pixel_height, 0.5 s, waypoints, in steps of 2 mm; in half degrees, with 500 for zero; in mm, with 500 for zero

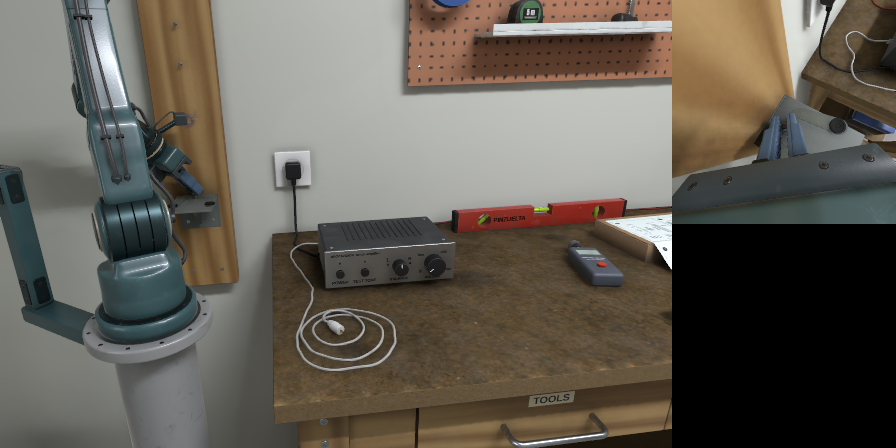R -319 267 1001, 42 77 49, 76 0 -65, 10. Camera 1271, -1 34 94, 100 3 0

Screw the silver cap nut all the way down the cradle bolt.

R193187502500494500515
